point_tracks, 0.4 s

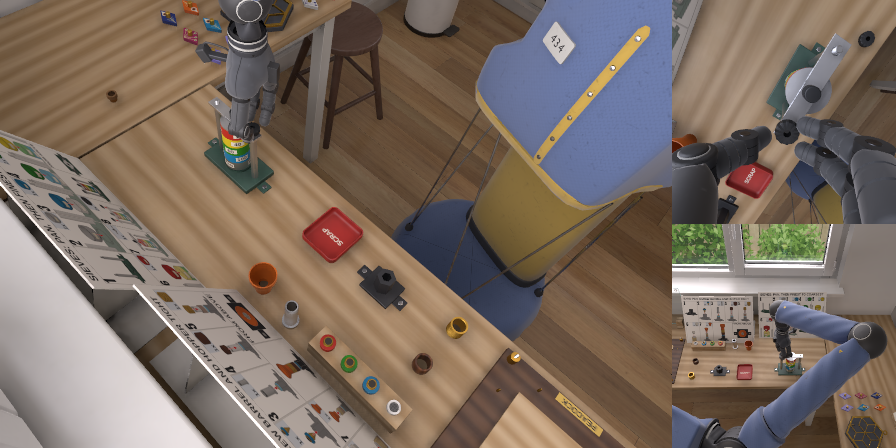R -154 -185 909, -11 51 86, 28 -81 52, 25, tips 0 -25 177, 15 23 178, -15 23 178. Base. Camera 1621, 11 -51 -85
0: (248.6, 72.7, 0.806)
1: (246.8, 131.5, 0.897)
2: (255.8, 114.1, 0.921)
3: (0.000, -0.025, 0.177)
4: (0.015, 0.023, 0.178)
5: (-0.015, 0.023, 0.178)
base: (0.000, 0.000, 0.000)

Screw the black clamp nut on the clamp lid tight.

0: (249.7, 72.9, 0.807)
1: (257.2, 131.4, 0.901)
2: (247.4, 114.3, 0.919)
3: (0.000, -0.024, 0.177)
5: (-0.015, 0.022, 0.178)
